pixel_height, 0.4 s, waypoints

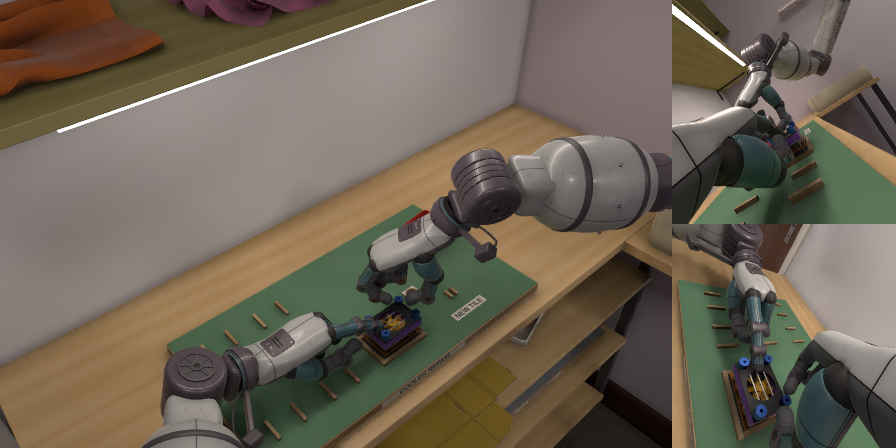R 77 735 701, 0 100 0, -99 0 12, 8, tips 24 38 133, 27 77 135, 9 56 81. L -20 775 618, 48 79 38, -61 61 -50, 0, tips 44 -96 117, 40 -136 150, 7 -50 80. Base. Camera 799, -2 63 78, 100 3 0

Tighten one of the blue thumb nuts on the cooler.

R397300063500500500502t500499501i499503501m500498512 L340363012497500505500t500500500i498522506m500500500 B500500500
